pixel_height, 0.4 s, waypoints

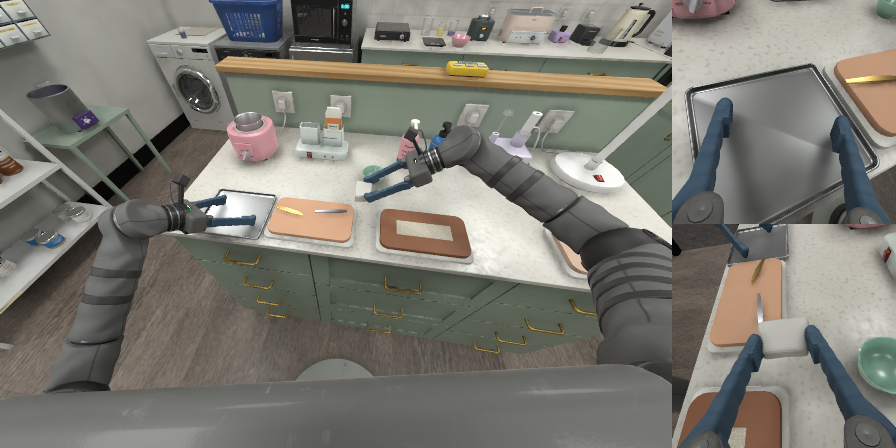R 100 446 482, -82 57 5, 6 0 100, 53. L -302 508 455, 49 57 66, 80 0 -60, 124. Camera 530, 0 79 62, 100 0 0

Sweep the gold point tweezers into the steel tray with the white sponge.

R369192064500501500499 L235202052499500500501
